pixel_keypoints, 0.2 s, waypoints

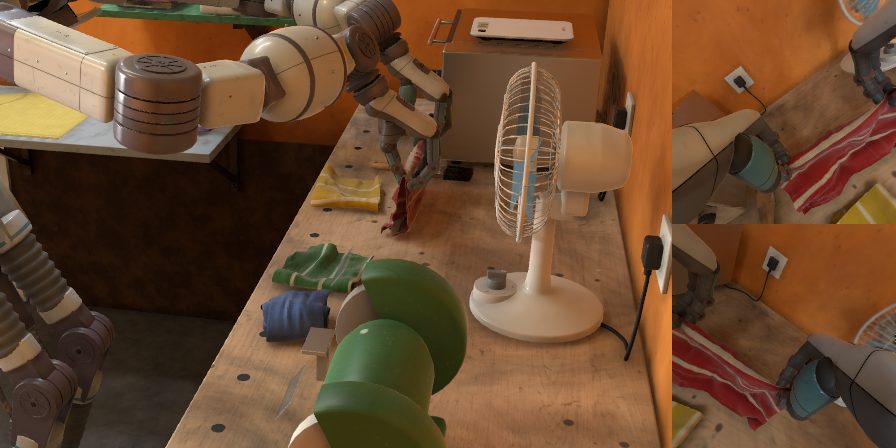R 129 -84 1732, -4 91 42, 99 10 -11, 0, tips 23 51 151, 30 69 153, 6 67 153. L 172 -172 1923, -4 91 41, -97 -14 21, 0, tips 22 -52 152, 30 -70 154, 6 -67 153. Base. Camera 1614, 1 -91 -42

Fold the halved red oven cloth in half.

R588357503579450503590451503t500506498i500494498m500499499 L601304504592389503602391503t501491497i500508498m500501500 B500500500
